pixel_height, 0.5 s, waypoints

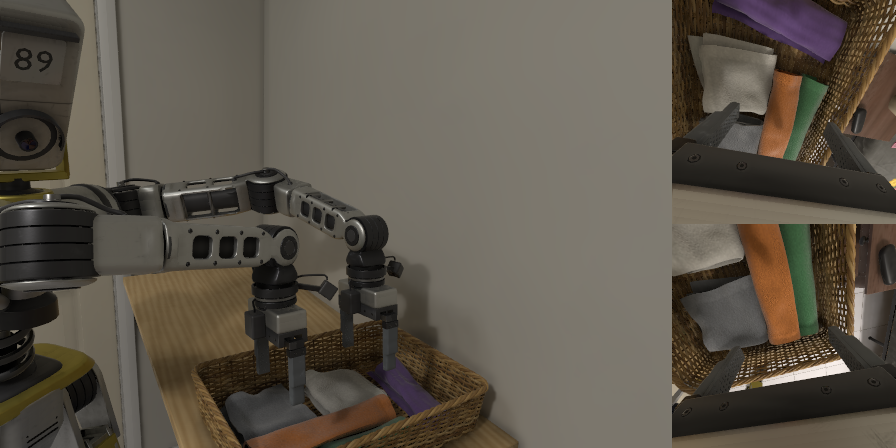R -74 380 624, 6 99 -9, 53 -11 -84, 110. L 70 380 727, 6 99 -9, 54 -11 -83, 110. Base. Camera 532, 1 21 98, 100 -4 0

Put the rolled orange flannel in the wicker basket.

R259347204500491500501 L353311206500491500500
